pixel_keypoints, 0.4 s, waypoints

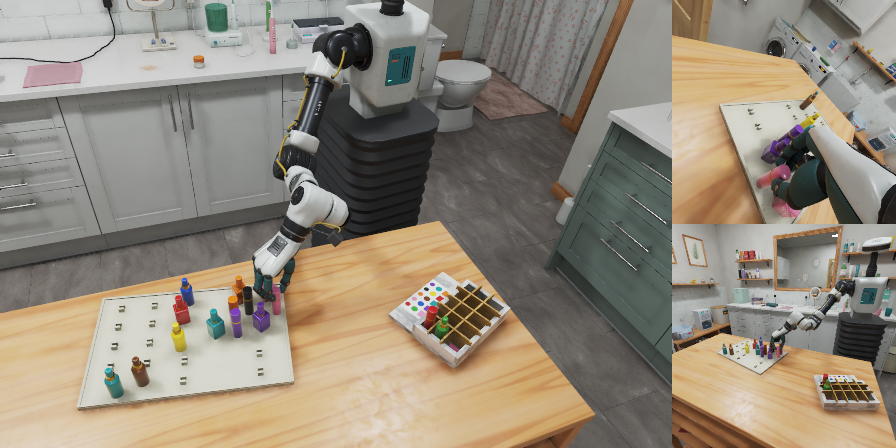R -134 152 1112, -8 78 62, -72 39 -58, 16, tips 15 31 124, 21 62 126, 5 62 125, -10 40 66, -22 39 59. Base. Camera 923, 6 -76 -64

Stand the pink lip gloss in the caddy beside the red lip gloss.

R447507460450567460442574466t501505499i499496499m500500500r500500499l500500500 B500500500
